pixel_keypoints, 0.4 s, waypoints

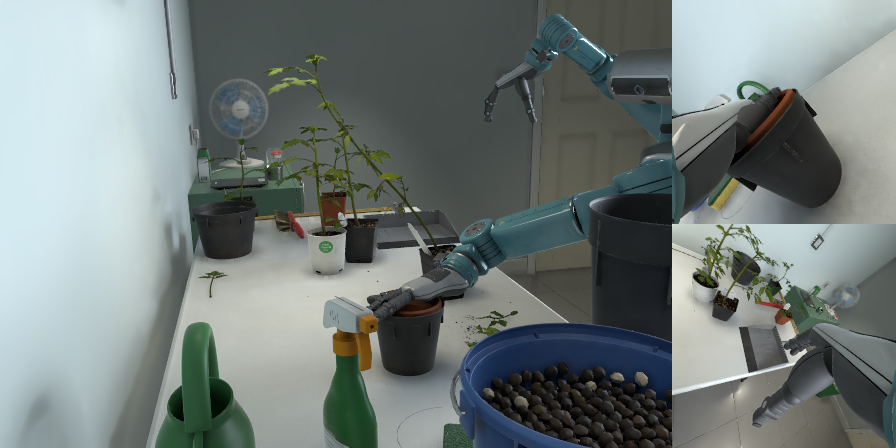R 433 -265 1525, 4 97 24, -77 -13 63, 96, tips 15 -12 123, 21 106 124, 4 106 125. L 112 192 1004, -31 95 0, 73 24 64, 28, tips 57 -105 71, 27 -143 97, 4 -154 102. Camera 484, -4 -97 -24

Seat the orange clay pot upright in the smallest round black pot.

R672266499693341499649339499 L591585507575691502554681499t499505508i500500500m500500500
